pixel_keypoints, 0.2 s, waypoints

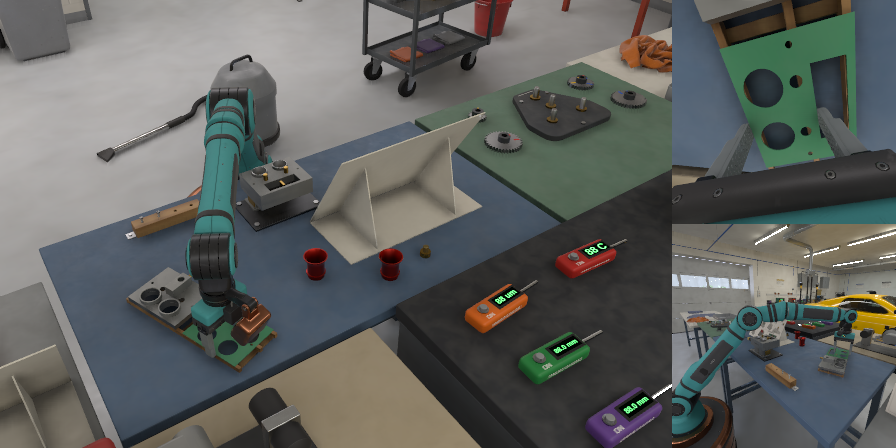R -228 234 1323, 0 78 62, 59 -50 63, 77. Base. Camera 1030, 0 -78 -62

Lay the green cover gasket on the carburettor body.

R383572491372654495406618489 B500500500
